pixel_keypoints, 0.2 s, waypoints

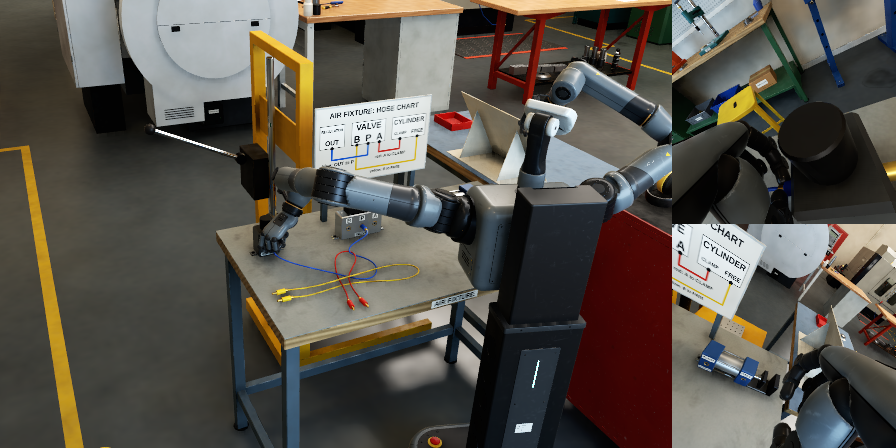R 591 -259 2000, -7 89 46, -21 -46 86, 12, tips 17 26 107, 26 67 109, 6 44 75, -13 40 67. L -192 85 2013, -6 83 55, 67 -38 64, 0, tips 15 -37 106, 25 -54 109, 6 -45 63, -14 -43 57. Base. Camera 1070, 3 -88 -48

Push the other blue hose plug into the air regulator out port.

R699314502695375500689368504t500500500i500500500m500500499r500500500 L437490502441536503433542500t504491495i499511494m500500500r500501501 B500500499
